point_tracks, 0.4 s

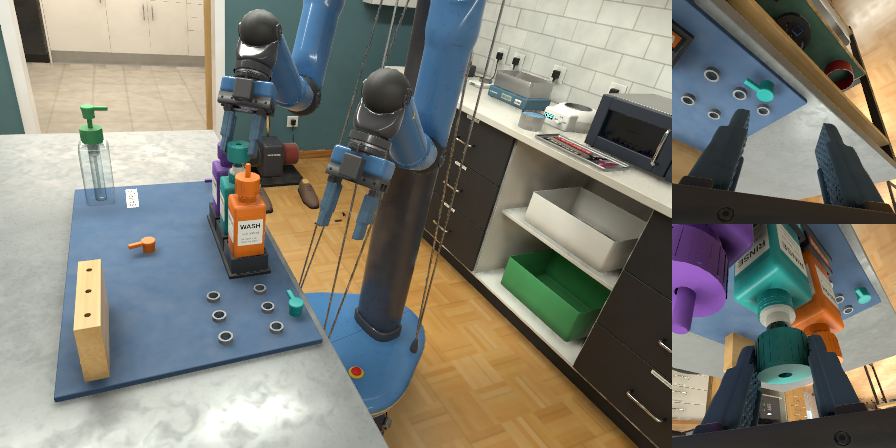R -175 -137 836, -16 98 -8, 99 16 -5, 40. L 9 2 758, -32 94 12, 86 34 -39, 56. Base. Camera 532, 12 -86 -50
0: (249.6, 83.9, 0.846)
1: (222.0, 145.1, 0.837)
2: (254.2, 149.9, 0.834)
10: (364.3, 154.3, 0.743)
11: (360.9, 232.5, 0.743)
12: (321.2, 216.8, 0.773)
base: (0.000, 0.000, 0.000)

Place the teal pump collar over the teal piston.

0: (249.8, 89.4, 0.851)
1: (223.6, 150.4, 0.842)
2: (253.1, 154.9, 0.840)
10: (364.2, 154.3, 0.743)
11: (360.8, 232.5, 0.743)
12: (321.1, 216.8, 0.773)
